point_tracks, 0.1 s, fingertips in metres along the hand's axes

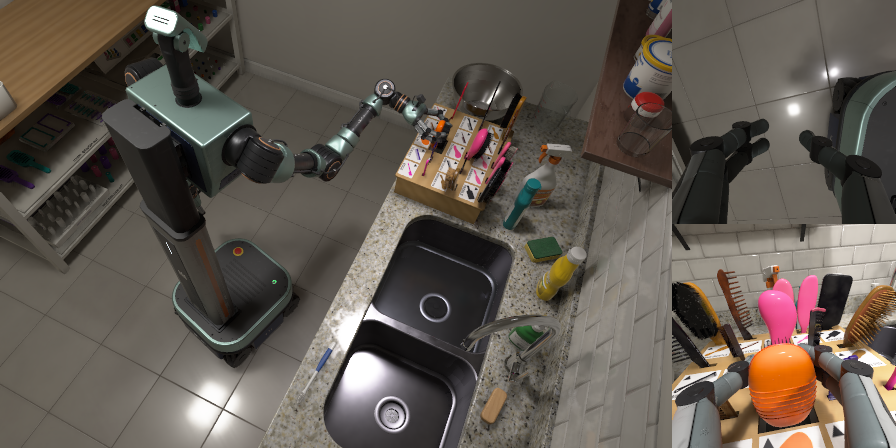R 352 -304 1554, 82 57 -8, -54 71 -45, 42, tips 0 -34 145, 12 21 146, -12 30 146. L -640 -66 2178, -9 42 90, 73 64 -23, 32, tips 0 25 145, 12 -24 147, -12 -23 146. Base. Camera 2193, 4 -55 -84
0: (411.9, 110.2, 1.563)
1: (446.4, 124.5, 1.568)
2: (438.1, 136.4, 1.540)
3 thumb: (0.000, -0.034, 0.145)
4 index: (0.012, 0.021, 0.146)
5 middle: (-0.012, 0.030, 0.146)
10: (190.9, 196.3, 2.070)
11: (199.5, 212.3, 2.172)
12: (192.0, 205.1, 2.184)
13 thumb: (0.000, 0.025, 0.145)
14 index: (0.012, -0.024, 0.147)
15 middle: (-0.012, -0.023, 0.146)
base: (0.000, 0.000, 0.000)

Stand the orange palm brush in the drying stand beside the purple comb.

0: (411.8, 111.4, 1.567)
1: (445.2, 127.0, 1.569)
2: (438.9, 136.0, 1.547)
3 thumb: (0.000, -0.012, 0.139)
4 index: (0.012, 0.002, 0.140)
5 middle: (-0.012, 0.015, 0.142)
15 middle: (-0.012, -0.024, 0.146)
